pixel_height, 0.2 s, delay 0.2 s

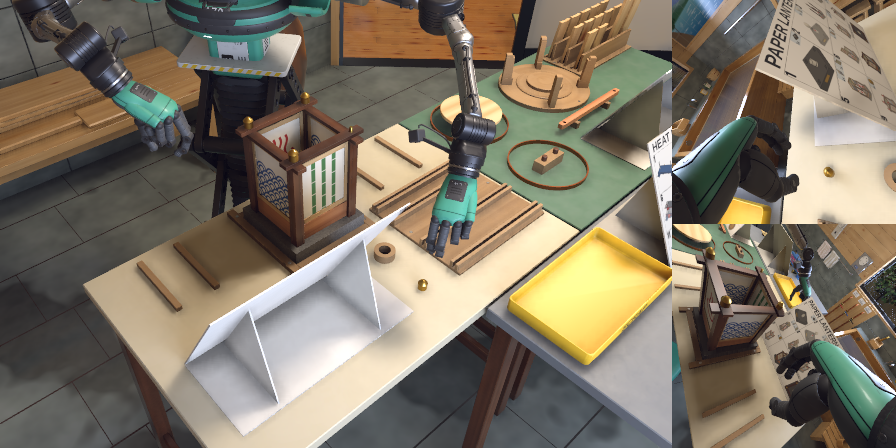R -309 661 937, -1 100 1, 99 1 -15, 34, tips 15 22 124, 24 71 125, 6 71 125, -10 40 66, -21 39 59. L 206 829 864, 0 100 0, 35 0 94, 36, tips 15 -21 124, 24 -72 125, 6 -72 126, -10 -40 66, -21 -39 60. Base. Camera 980, 0 67 74, 100 -1 0

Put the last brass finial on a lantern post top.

R165145320500500500499t500500500i500500500m500500500r500500500l500500500 L425264064500512500501t500500500r500500500l500500500 B500500500
